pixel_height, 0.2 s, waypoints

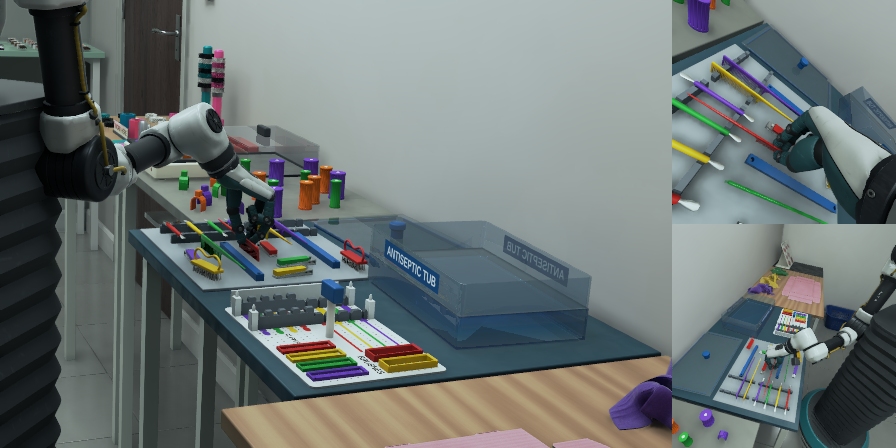R -124 511 1907, 0 100 0, 91 0 42, 1, tips 15 37 125, 24 53 127, 6 53 126, -10 40 66, -21 39 60. Base. Camera 542, 2 24 97, 100 -6 0

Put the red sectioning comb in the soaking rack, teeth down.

R247230041500500500499t501509497i498496497m500498497r500500498l500500498 B500500500
